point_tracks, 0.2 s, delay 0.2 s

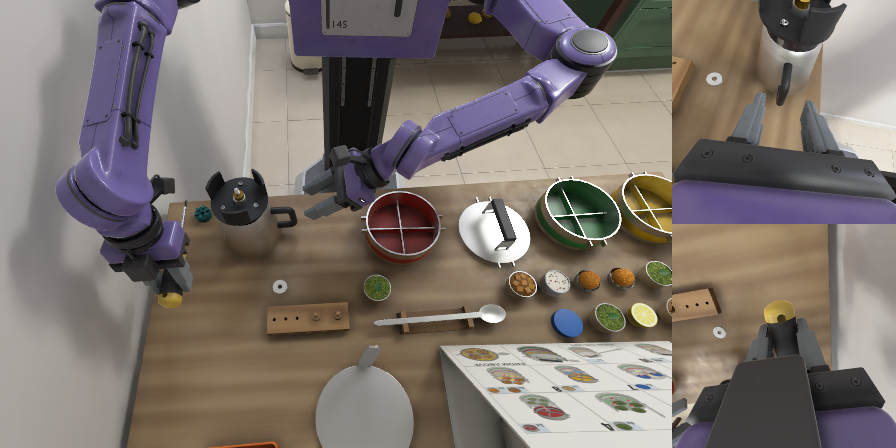R -262 93 572, 1 64 77, -100 7 -5, 33. L -45 -44 682, -78 36 51, -10 -88 47, 45. Base. Camera 674, 1 -50 -87
0: (139.2, 235.2, 0.480)
1: (188.1, 279.8, 0.574)
2: (154.6, 282.4, 0.571)
10: (363.2, 172.9, 0.620)
11: (310.5, 185.9, 0.697)
12: (312.7, 214.7, 0.667)
base: (0.000, 0.000, 0.000)

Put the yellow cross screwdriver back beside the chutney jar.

0: (149.2, 243.9, 0.504)
1: (191.4, 285.9, 0.597)
2: (165.3, 287.9, 0.595)
10: (362.8, 173.0, 0.624)
11: (311.1, 187.4, 0.702)
12: (313.2, 215.6, 0.670)
